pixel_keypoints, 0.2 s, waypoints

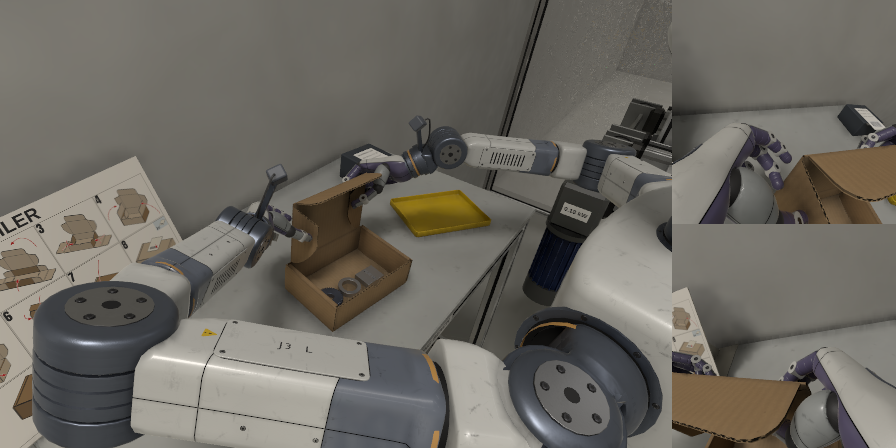R 31 -47 964, -59 79 -16, -69 -38 61, 10, tips 16 34 121, 23 58 123, 6 60 122, -10 43 55, -21 40 56. L -80 8 875, 60 23 77, 66 40 -64, 39, tips 15 -10 124, 23 -78 125, 5 -50 116, -10 -40 66, -22 -39 59. Base. Camera 675, 7 -82 -57

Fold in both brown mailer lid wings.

R542401489513471490506467484t500506499i500496500m500496500r500500501l500500498 L417476509474510504454488509t500502500i500500500m501490510r500500500l500500500
